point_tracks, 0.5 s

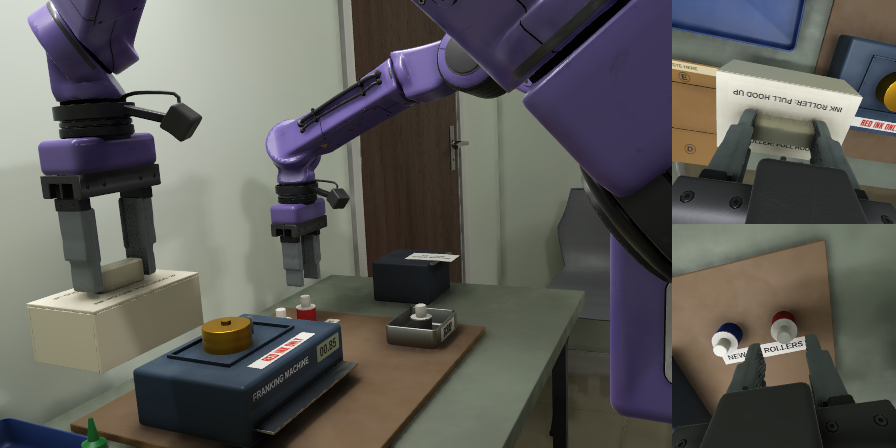R -54 84 1088, 7 98 17, 49 -18 85, 41. L -205 42 611, 7 98 17, 47 -18 86, 55. Base. Camera 1154, -7 -98 -17
0: (297.1, 202.1, 1.067)
1: (292.4, 278.6, 1.062)
2: (312.3, 269.4, 1.114)
10: (97.4, 138.6, 0.591)
11: (143.3, 259.1, 0.644)
12: (81.9, 278.7, 0.579)
base: (0.000, 0.000, 0.000)

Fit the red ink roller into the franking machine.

0: (298.7, 224.2, 1.075)
1: (295.2, 299.6, 1.072)
2: (312.7, 290.6, 1.118)
10: (97.3, 138.3, 0.591)
11: (139.5, 260.0, 0.639)
12: (86.3, 276.9, 0.583)
